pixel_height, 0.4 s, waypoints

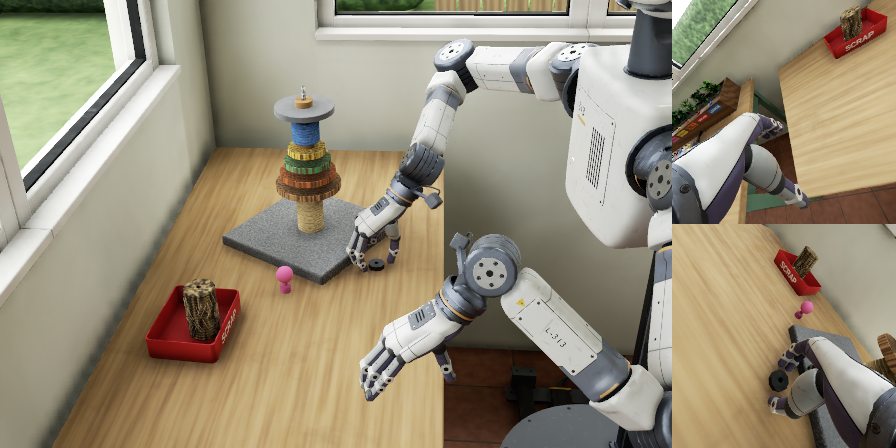R 54 940 1419, 0 100 0, -95 0 -32, 45, tips 15 16 125, 24 77 126, 6 76 125, -10 40 66, -22 39 59. L 80 797 896, 0 100 0, 100 0 10, 96, tips 15 12 123, 21 -106 124, 4 -106 125, -13 -107 122, -28 -104 102. Base. Camera 958, -2 51 86, 100 3 0

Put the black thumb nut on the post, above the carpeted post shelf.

R375260017500500500485t500510499i500488499m500490499r500500500l500500500 L408377162 B500500500
